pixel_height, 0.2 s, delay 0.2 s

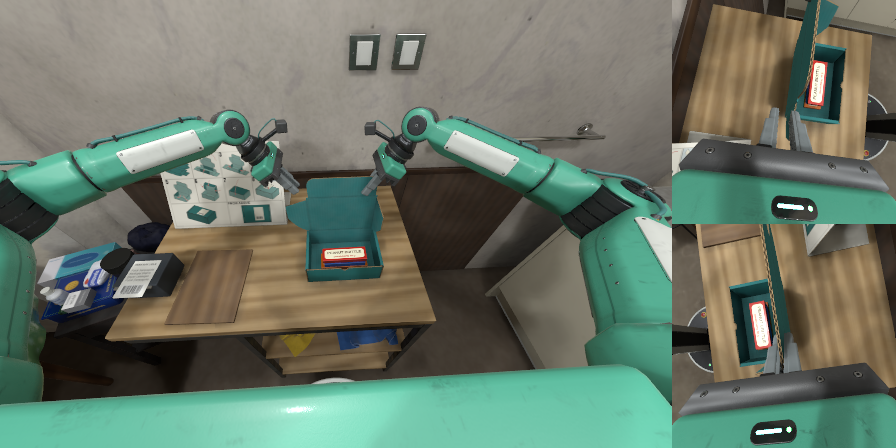R 85 405 492, -50 87 -4, -6 1 100, 2. L -118 399 498, 56 83 6, 5 3 -100, 15. Base. Camera 647, 0 74 67, 100 0 0

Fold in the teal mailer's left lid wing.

R365189241500500500498 L292204171514501487485 B500500500
